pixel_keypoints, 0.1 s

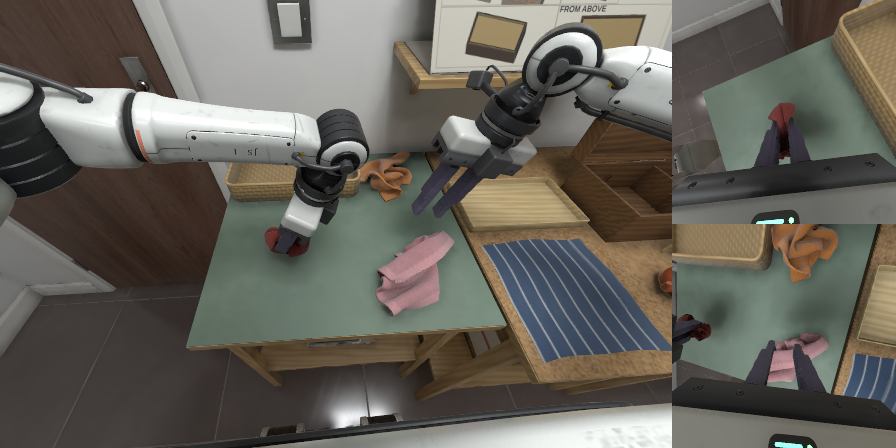R 175 -30 476, -26 57 78, 96 10 25, 35. L -102 36 502, -41 52 75, 21 -75 63, 14. Base. Head -5 50. Camera 1276, 0 -64 -77

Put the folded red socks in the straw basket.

R635401500 L459431503444482498439497506 B500500500
